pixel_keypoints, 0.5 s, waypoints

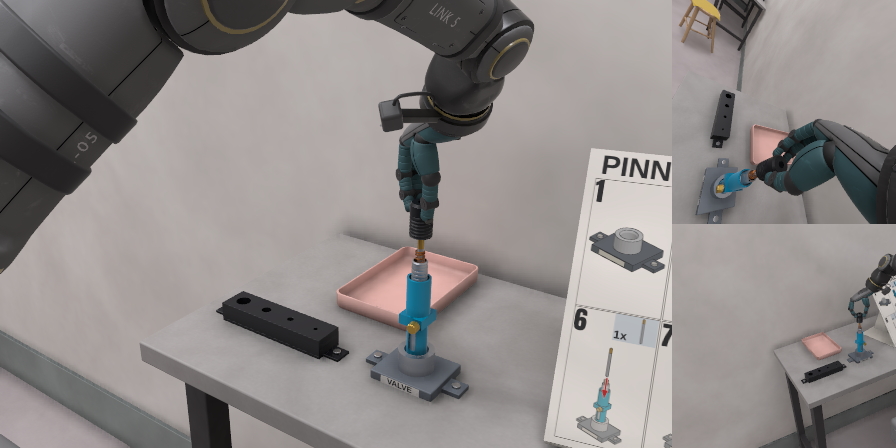R 89 -20 749, 4 92 39, -23 -37 90, 19, tips 13 22 105, 21 53 105, 5 55 105. Base. Camera 1284, -1 -92 -39

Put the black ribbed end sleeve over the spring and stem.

R582353520585524527578511509t501506499i500497499m500498500 B500500500
